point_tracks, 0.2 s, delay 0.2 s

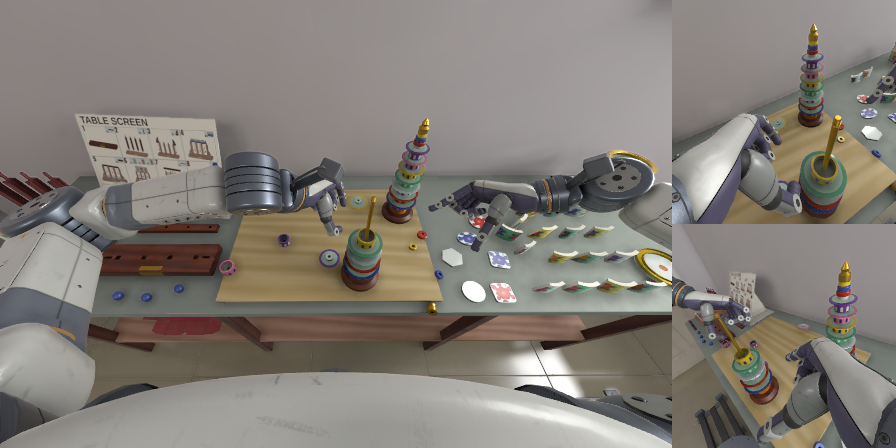R 238 0 454, -66 69 30, -47 -69 55, 70, tips 15 -12 123, 16 101 125, 6 43 74, -10 40 66, -21 39 60. L 13 -15 478, 46 61 64, -17 78 -61, 36, tips 16 -11 115, 15 -80 112, 6 -43 74, -10 -40 66, -21 -39 60. Base. Head 0 52. Camera 599, 0 -62 -79
0: (505.1, 178.7, 0.417)
1: (470.1, 239.2, 0.429)
2: (436.4, 208.5, 0.478)
3: (0.015, -0.012, 0.123)
4: (0.016, 0.101, 0.125)
5: (0.006, 0.043, 0.074)
6: (-0.010, 0.040, 0.066)
7: (-0.021, 0.039, 0.060)
10: (311.2, 173.7, 0.401)
11: (339.0, 226.1, 0.461)
12: (343.1, 206.3, 0.495)
13: (0.016, -0.011, 0.115)
14: (0.015, -0.080, 0.112)
15: (0.006, -0.043, 0.074)
16: (-0.010, -0.040, 0.066)
17: (-0.021, -0.039, 0.060)
base: (0.000, 0.000, 0.000)
head: (0.002, 0.908)

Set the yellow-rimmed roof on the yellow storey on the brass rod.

0: (505.0, 178.6, 0.418)
1: (470.2, 239.1, 0.429)
2: (436.5, 208.4, 0.479)
3: (0.015, -0.013, 0.123)
4: (0.016, 0.105, 0.123)
5: (0.006, 0.044, 0.074)
7: (-0.022, 0.039, 0.060)
10: (306.0, 160.1, 0.480)
11: (332.3, 202.5, 0.548)
12: (333.1, 189.5, 0.577)
13: (0.016, -0.018, 0.106)
14: (0.016, -0.075, 0.108)
15: (0.006, -0.043, 0.075)
16: (-0.010, -0.040, 0.067)
17: (-0.020, -0.039, 0.060)
head: (0.003, 0.908)
